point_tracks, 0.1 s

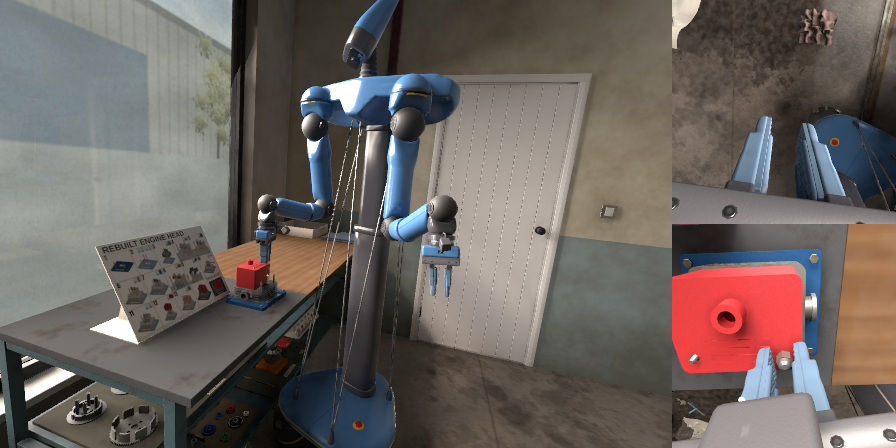R -285 142 1273, -8 98 17, 16 -15 98, 19. L 282 181 855, -3 100 0, -92 -3 39, 24. Base. Camera 527, 8 -98 -17
0: (265.5, 229.0, 1.253)
1: (262.4, 259.5, 1.254)
2: (266.1, 256.9, 1.292)
10: (440.4, 245.8, 0.855)
11: (430.6, 289.2, 0.864)
12: (447.8, 291.0, 0.846)
base: (0.000, 0.000, 0.000)

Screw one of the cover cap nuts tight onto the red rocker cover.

0: (265.5, 229.0, 1.253)
1: (264.8, 259.6, 1.255)
2: (263.8, 256.9, 1.291)
10: (440.3, 245.7, 0.855)
11: (430.6, 289.2, 0.864)
12: (447.7, 291.0, 0.846)
